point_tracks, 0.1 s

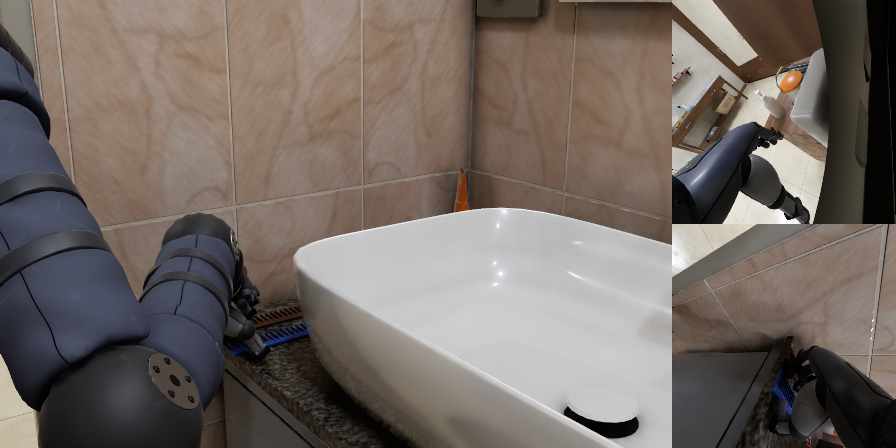R -102 147 953, 49 69 53, -54 -23 81, 19, tips 17 23 106, 17 70 107, 6 44 72, -10 40 63, -21 39 58. L -302 -228 1150, 1 96 28, -22 27 -94, 96, tips 15 12 123, 21 -106 124, 4 -106 125, -13 -107 122, -28 -104 102. Camera 402, -1 -96 -28
0: (190.5, 279.8, 0.890)
1: (257.0, 351.1, 0.937)
2: (242.3, 339.8, 0.968)
3: (0.017, 0.023, 0.106)
4: (0.017, 0.070, 0.107)
5: (0.006, 0.044, 0.072)
6: (-0.010, 0.040, 0.063)
7: (-0.021, 0.039, 0.058)
10: (119.1, -21.5, 1.117)
11: (106.9, 68.9, 1.096)
12: (144.4, 61.9, 1.204)
13: (0.015, 0.012, 0.123)
14: (0.021, -0.106, 0.124)
15: (0.004, -0.106, 0.125)
16: (-0.013, -0.107, 0.122)
17: (-0.028, -0.104, 0.102)

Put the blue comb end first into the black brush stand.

0: (188.8, 277.9, 0.887)
1: (252.6, 347.4, 0.940)
2: (243.7, 340.5, 0.959)
3: (0.017, 0.026, 0.105)
4: (0.018, 0.066, 0.107)
5: (0.006, 0.044, 0.069)
6: (-0.010, 0.040, 0.060)
7: (-0.020, 0.039, 0.056)
10: (119.4, -21.4, 1.117)
11: (107.2, 69.0, 1.096)
12: (144.6, 62.0, 1.204)
